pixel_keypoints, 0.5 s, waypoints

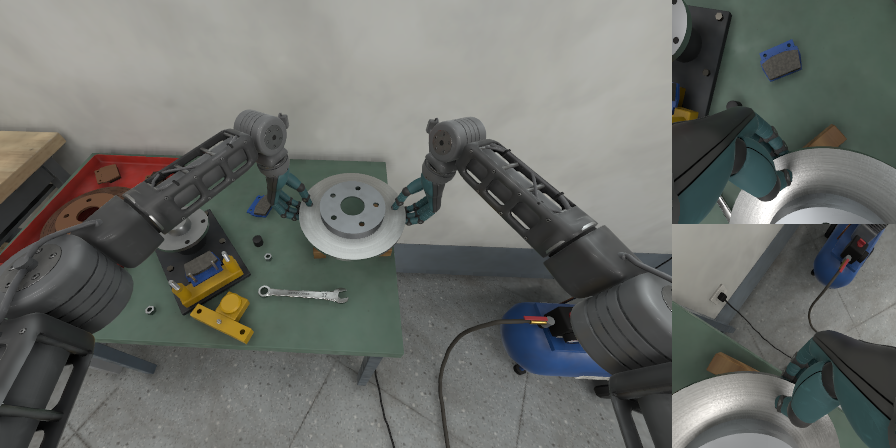R 151 -41 672, -72 38 58, 69 47 55, 7, tips 14 41 121, 19 64 125, 3 63 127, -12 69 123. L -70 -51 680, 72 45 52, 69 -40 -60, 8, tips 14 -44 121, 22 -67 125, 4 -67 126, -13 -72 122. Base. Camera 624, 0 -61 -79

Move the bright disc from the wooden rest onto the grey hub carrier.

R612412436561450448566456443t508536477i501473489m501482491r501491497 L426401439472444450467450444t508465477i499527489m500518492r500510497
